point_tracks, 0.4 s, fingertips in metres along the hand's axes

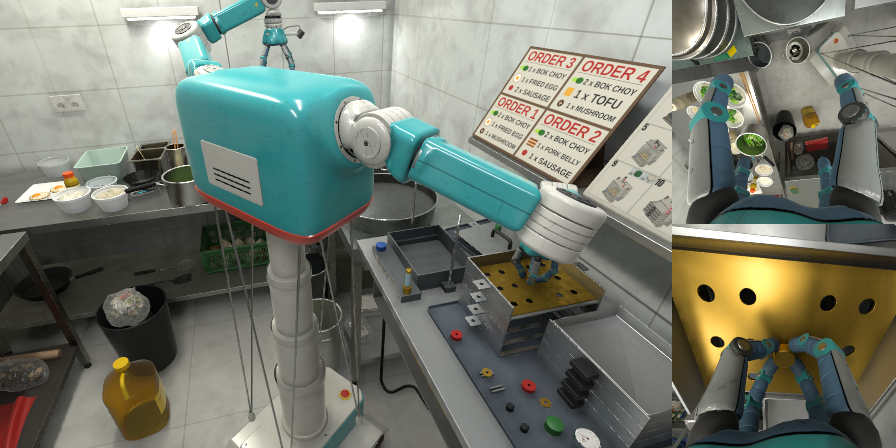R 476 127 919, 2 86 51, 89 22 -41, 19, tips 0 -16 123, 16 0 123, 0 17 123, -16 0 123. L -203 -541 1312, 2 86 52, 76 32 -56, 126, tips 0 73 123, 73 0 123, 0 -73 123, -73 0 123. Base. Camera 746, -2 -86 -52
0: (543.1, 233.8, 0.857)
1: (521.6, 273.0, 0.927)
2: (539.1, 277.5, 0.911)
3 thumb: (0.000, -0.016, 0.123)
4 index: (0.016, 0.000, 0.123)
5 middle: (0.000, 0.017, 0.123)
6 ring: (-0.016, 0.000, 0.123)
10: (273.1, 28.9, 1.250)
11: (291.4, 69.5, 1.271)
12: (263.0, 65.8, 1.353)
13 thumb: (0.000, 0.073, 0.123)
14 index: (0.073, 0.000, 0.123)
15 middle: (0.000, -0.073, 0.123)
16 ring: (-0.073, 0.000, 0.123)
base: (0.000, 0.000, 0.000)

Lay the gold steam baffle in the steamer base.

0: (549.4, 213.0, 0.830)
1: (529.9, 255.7, 0.897)
2: (540.5, 258.2, 0.888)
3 thumb: (0.000, 0.003, 0.111)
4 index: (-0.011, 0.000, 0.105)
5 middle: (0.000, -0.012, 0.105)
6 ring: (0.013, 0.000, 0.104)
10: (273.1, 28.9, 1.250)
11: (291.4, 69.4, 1.271)
12: (263.0, 65.7, 1.353)
base: (0.000, 0.000, 0.001)
